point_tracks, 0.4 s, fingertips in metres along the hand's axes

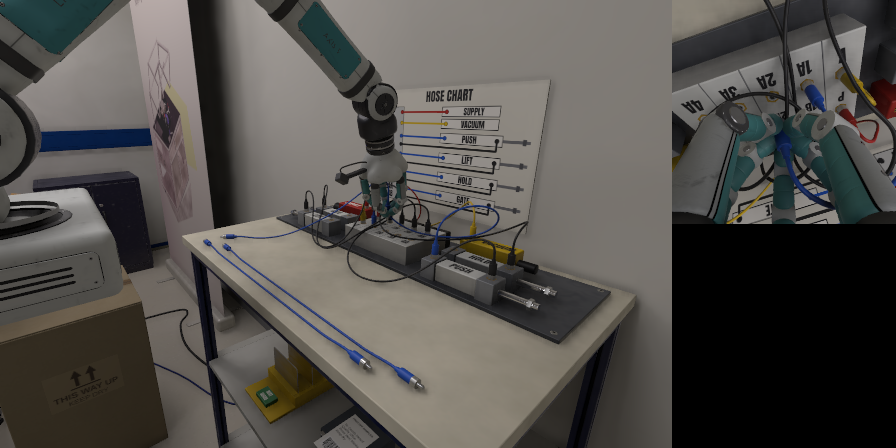R 121 -36 827, 19 80 57, 49 -58 65, 7, tips 0 -16 144, 11 -4 145, 5 7 144, -6 7 144, -11 -4 145. Base. Camera 324, -1 -95 -30
0: (381.2, 161.0, 0.759)
1: (384.8, 210.5, 0.819)
2: (389.2, 204.3, 0.836)
3 thumb: (0.000, -0.016, 0.144)
4 index: (0.011, -0.004, 0.145)
5 middle: (0.005, 0.007, 0.144)
6 ring: (-0.006, 0.007, 0.144)
7 little: (-0.011, -0.004, 0.145)
base: (0.000, 0.000, 0.000)

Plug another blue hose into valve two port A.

0: (378.8, 173.4, 0.762)
1: (382.9, 221.8, 0.822)
2: (388.4, 213.4, 0.843)
3 thumb: (0.000, 0.003, 0.131)
4 index: (-0.019, 0.006, 0.120)
5 middle: (-0.012, -0.016, 0.120)
6 ring: (0.012, -0.017, 0.120)
7 little: (0.019, 0.006, 0.120)
